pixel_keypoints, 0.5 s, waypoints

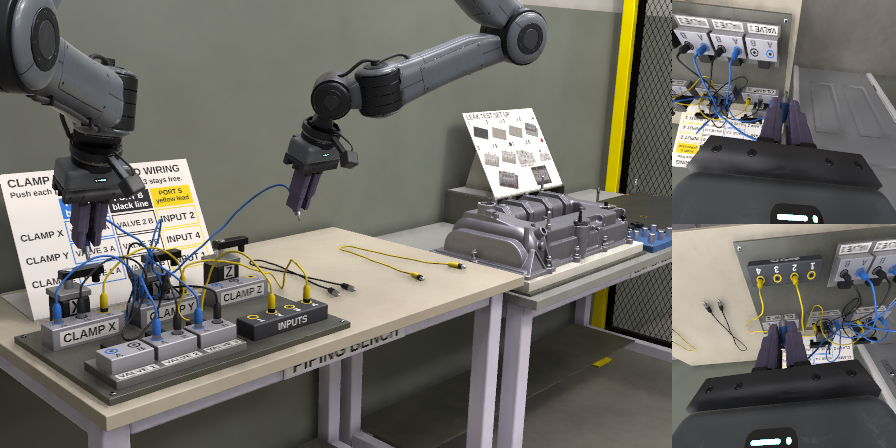R -68 -41 1434, -30 85 43, -63 16 -76, 12. L -362 17 1150, -24 84 48, -78 12 -61, 12. Base. Camera 537, 2 -97 -22

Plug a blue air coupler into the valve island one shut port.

R430420596392480581388483585 L280526522267588556280587546 B500500500
